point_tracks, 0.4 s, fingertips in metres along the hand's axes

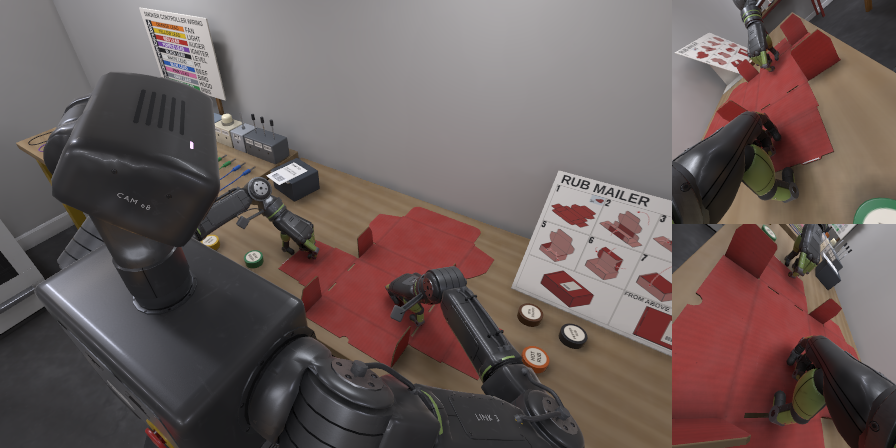R 165 211 984, 13 72 68, -54 -52 66, 27, tips 16 17 106, 16 75 107, 6 43 74, -10 40 66, -21 39 59. L -96 93 1149, 15 79 60, -88 -17 44, 28, tips 15 -17 107, 16 -76 107, 6 -43 74, -10 -40 66, -21 -39 59. Base. Camera 797, -6 -77 -64
0: (402.7, 279.2, 0.903)
1: (410.3, 317.4, 0.969)
2: (397.5, 304.4, 1.000)
3 thumb: (0.016, 0.017, 0.106)
4 index: (0.016, 0.075, 0.107)
5 middle: (0.006, 0.043, 0.074)
6 ring: (-0.010, 0.040, 0.066)
7 little: (-0.021, 0.039, 0.059)
10: (291.9, 222.5, 1.077)
11: (293.7, 254.4, 1.160)
12: (308.2, 258.0, 1.139)
13 thumb: (0.015, -0.017, 0.107)
14 index: (0.016, -0.076, 0.107)
15 middle: (0.006, -0.043, 0.074)
16 ring: (-0.010, -0.040, 0.066)
17 little: (-0.021, -0.039, 0.059)
base: (0.000, 0.000, 0.000)

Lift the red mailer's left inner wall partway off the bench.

0: (402.7, 282.0, 0.908)
1: (410.9, 320.8, 0.972)
2: (397.0, 306.8, 1.006)
4 index: (0.015, 0.082, 0.110)
5 middle: (0.007, 0.043, 0.074)
6 ring: (-0.010, 0.040, 0.065)
7 little: (-0.021, 0.039, 0.060)
10: (293.6, 223.8, 1.075)
11: (295.5, 256.0, 1.157)
12: (309.8, 259.5, 1.136)
13 thumb: (0.016, -0.018, 0.107)
14 index: (0.016, -0.077, 0.107)
16 ring: (-0.010, -0.040, 0.065)
17 little: (-0.021, -0.039, 0.060)
